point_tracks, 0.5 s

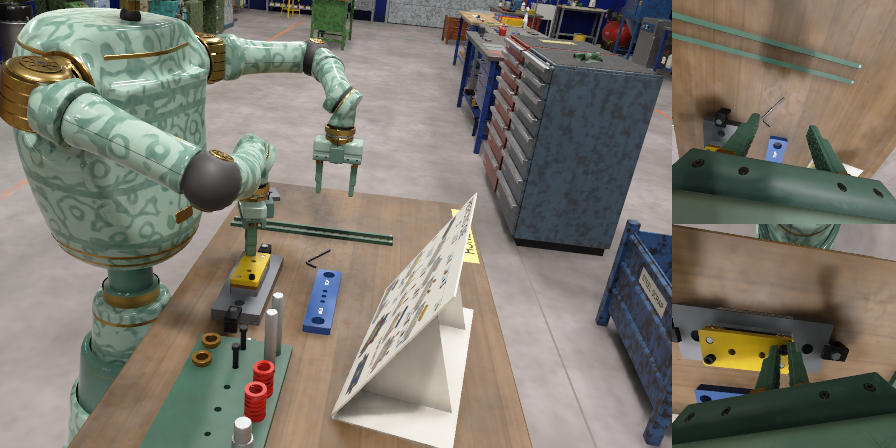R -185 53 1268, -9 91 41, -25 -42 87, 12. L -3 -82 1382, -8 91 40, 99 12 -6, 66. Base. Camera 663, 9 -91 -42
0: (251.2, 196.1, 1.218)
1: (250.4, 250.8, 1.254)
2: (248.6, 244.1, 1.282)
10: (338.3, 138.8, 1.334)
11: (351.9, 190.2, 1.379)
12: (315.9, 186.1, 1.384)
base: (0.000, 0.000, 0.000)

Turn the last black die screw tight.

0: (251.7, 195.9, 1.218)
1: (246.4, 248.6, 1.260)
2: (253.0, 245.7, 1.275)
10: (338.3, 138.9, 1.333)
11: (352.0, 190.3, 1.379)
12: (315.9, 186.1, 1.384)
